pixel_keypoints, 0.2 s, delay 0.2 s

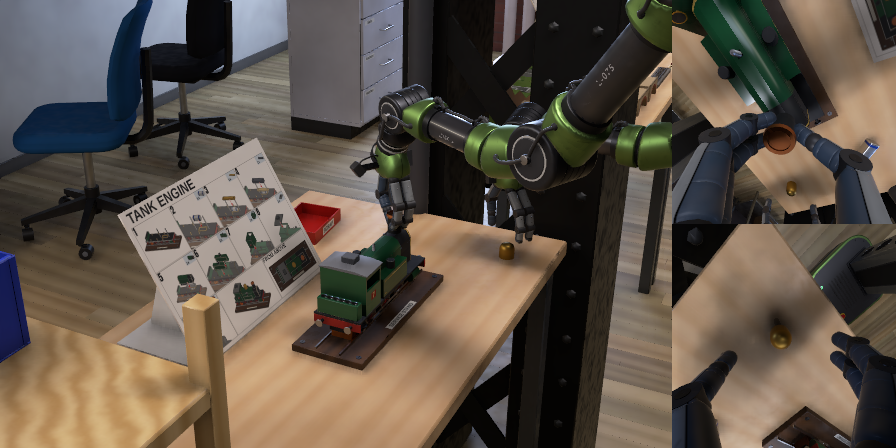R 357 6 1955, 8 95 31, 39 26 -89, 104, tips 0 -61 145, 12 59 147, -12 59 147. L 111 -8 1790, 7 95 31, -40 -25 88, 16, tips 0 17 144, 12 -17 146, -12 -16 145. Base. Camera 1756, -2 -91 -42

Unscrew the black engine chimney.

R668419500653490501687515498t500500500i500500500m500500500 L557400500556487502559497497t500504501i500497500m500495501 B500500500
